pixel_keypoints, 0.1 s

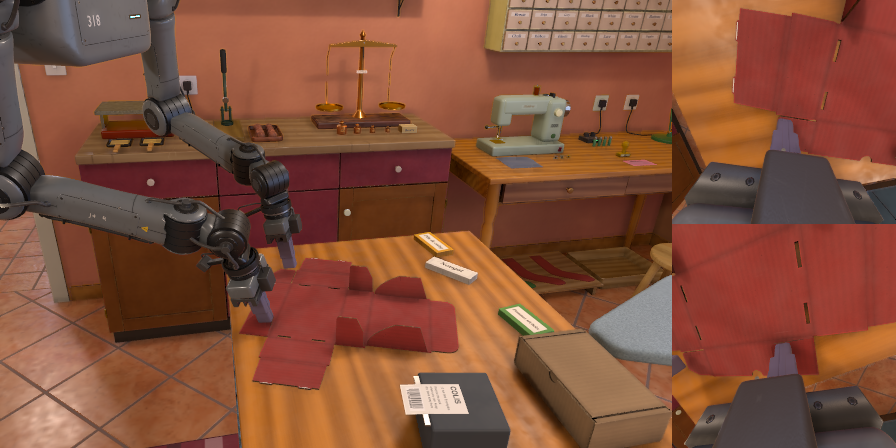R -143 182 1040, 22 79 57, -16 61 -78, 0. L -110 90 1229, 17 91 38, -16 41 -90, 0. Base. Camera 624, 2 -91 -42

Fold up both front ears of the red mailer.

R409572504429633503427644503 L445483523455553522456547522 B500500500
